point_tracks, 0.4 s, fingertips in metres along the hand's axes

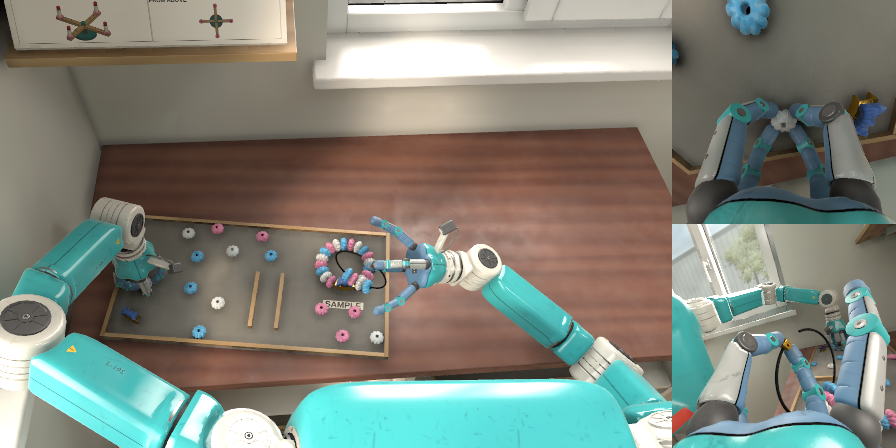R 69 70 1029, -90 -5 -44, -44 15 88, 6, tips 0 -9 123, 75 0 122, 0 10 123, -75 0 122. L -376 115 1194, -5 56 82, 43 76 -49, 20, tips 0 17 122, 17 0 123, 0 -17 122, -17 0 122. Base. Camera 1080, 4 -57 -82
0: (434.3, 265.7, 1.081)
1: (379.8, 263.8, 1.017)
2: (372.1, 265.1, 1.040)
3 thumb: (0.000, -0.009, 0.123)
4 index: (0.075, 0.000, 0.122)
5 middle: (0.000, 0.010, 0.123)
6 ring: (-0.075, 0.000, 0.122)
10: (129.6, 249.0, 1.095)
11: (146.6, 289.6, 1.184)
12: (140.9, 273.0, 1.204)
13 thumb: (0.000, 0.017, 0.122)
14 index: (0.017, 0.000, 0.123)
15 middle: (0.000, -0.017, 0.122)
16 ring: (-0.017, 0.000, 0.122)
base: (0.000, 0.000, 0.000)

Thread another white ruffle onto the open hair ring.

0: (434.2, 265.6, 1.081)
1: (378.8, 263.8, 1.020)
2: (372.8, 264.9, 1.037)
3 thumb: (0.000, -0.003, 0.119)
5 middle: (0.000, 0.001, 0.118)
10: (124.5, 226.0, 1.055)
11: (154.2, 271.1, 1.136)
12: (151.6, 261.6, 1.153)
13 thumb: (0.000, 0.013, 0.121)
14 index: (0.011, 0.000, 0.121)
15 middle: (0.000, -0.011, 0.119)
16 ring: (-0.010, 0.000, 0.120)
